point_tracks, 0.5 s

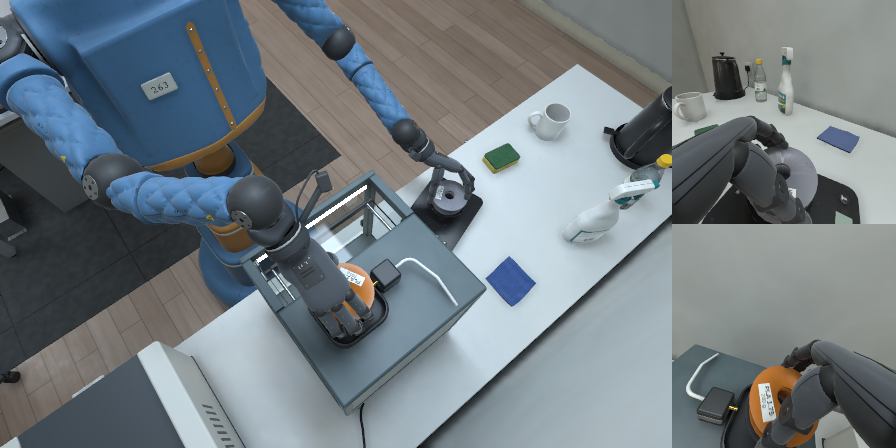R 17 108 670, 30 33 89, 46 77 -44, 94, tips 17 -12 122, 28 96 125, 6 100 125, -17 94 121. L 317 -78 1169, 16 90 41, -99 16 4, 88, tips 16 9 123, 27 -90 125, 6 -102 125, -17 -99 121. Camera 1924, -4 -45 -89
0: (320.4, 273.9, 0.562)
1: (329.4, 261.8, 0.695)
2: (363.0, 322.0, 0.644)
3: (0.017, -0.012, 0.122)
4: (0.028, 0.096, 0.125)
5: (0.006, 0.100, 0.125)
6: (-0.017, 0.094, 0.121)
10: (446.9, 153.3, 1.120)
11: (429.7, 198.0, 1.172)
12: (468.5, 191.8, 1.167)
13: (0.016, 0.009, 0.123)
14: (0.027, -0.090, 0.125)
15: (0.006, -0.102, 0.125)
16: (-0.017, -0.099, 0.121)

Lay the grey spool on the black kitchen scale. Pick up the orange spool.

0: (325.4, 271.5, 0.568)
1: (335.7, 263.6, 0.697)
2: (364.9, 315.3, 0.653)
3: (0.018, 0.014, 0.127)
4: (0.027, 0.080, 0.126)
5: (0.006, 0.090, 0.125)
6: (-0.017, 0.092, 0.122)
10: (447.2, 152.6, 1.131)
11: (432.9, 196.6, 1.182)
12: (466.1, 191.1, 1.179)
13: (0.017, -0.015, 0.127)
14: (0.028, -0.082, 0.125)
15: (0.005, -0.086, 0.125)
16: (-0.018, -0.094, 0.122)
